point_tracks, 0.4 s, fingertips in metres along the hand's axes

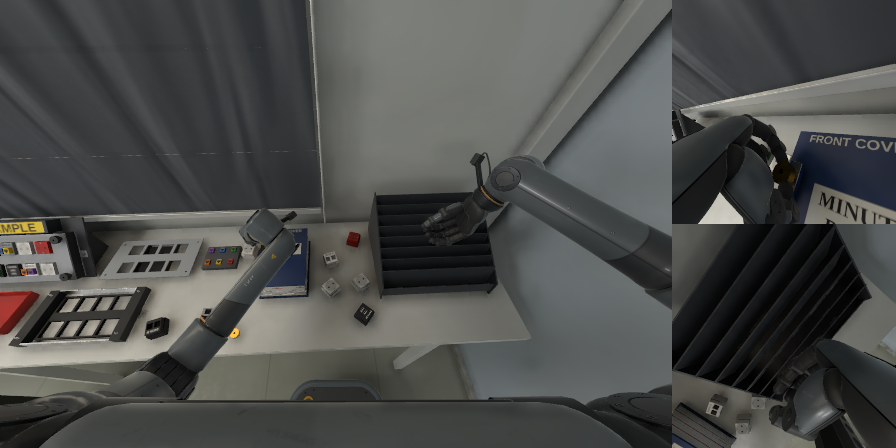R 249 10 599, -87 34 36, 50 54 68, 13, tips 17 32 123, 25 62 125, 6 61 125, -14 62 121. L -244 66 749, 1 63 77, 77 49 -41, 9, tips 17 -27 108, 25 -61 108, 6 -44 71, -13 -40 63. Base. Head 0 50. Camera 721, 0 -64 -77
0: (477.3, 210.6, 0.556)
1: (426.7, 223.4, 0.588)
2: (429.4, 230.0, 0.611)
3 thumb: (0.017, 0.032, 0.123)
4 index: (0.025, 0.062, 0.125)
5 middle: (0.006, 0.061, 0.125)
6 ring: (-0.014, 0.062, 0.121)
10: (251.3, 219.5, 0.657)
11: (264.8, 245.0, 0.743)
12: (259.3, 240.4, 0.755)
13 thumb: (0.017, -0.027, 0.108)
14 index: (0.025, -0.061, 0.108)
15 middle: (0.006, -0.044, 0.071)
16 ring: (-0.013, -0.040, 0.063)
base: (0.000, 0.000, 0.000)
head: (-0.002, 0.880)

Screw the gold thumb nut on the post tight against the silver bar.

0: (477.2, 210.6, 0.556)
1: (426.6, 223.4, 0.588)
2: (429.2, 230.0, 0.611)
4 index: (0.024, 0.062, 0.125)
10: (251.5, 218.1, 0.659)
11: (261.9, 243.9, 0.746)
12: (262.7, 239.0, 0.758)
13 thumb: (0.018, -0.034, 0.105)
14 index: (0.025, -0.056, 0.106)
15 middle: (0.006, -0.044, 0.066)
16 ring: (-0.013, -0.040, 0.058)
